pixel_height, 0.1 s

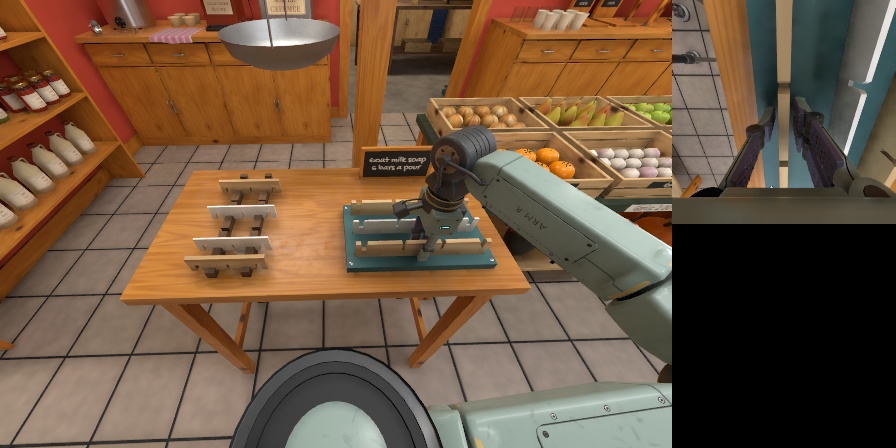R 192 456 336, 0 100 0, -3 0 100, 24. Base. Head 0 48. Camera 495, 0 74 67, 100 0 0

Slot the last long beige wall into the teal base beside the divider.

R421245048500500500504 B500500500
